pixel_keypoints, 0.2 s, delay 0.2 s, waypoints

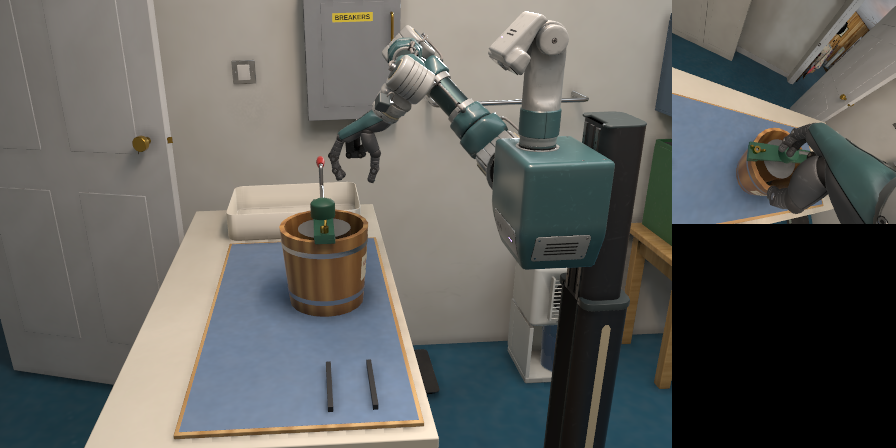R 41 -101 1277, 1 93 37, -91 -14 38, 52, tips 14 14 124, 24 80 126, 6 81 125, -10 41 66, -21 39 60. Base. Camera 729, -3 -93 -37

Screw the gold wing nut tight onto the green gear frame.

done
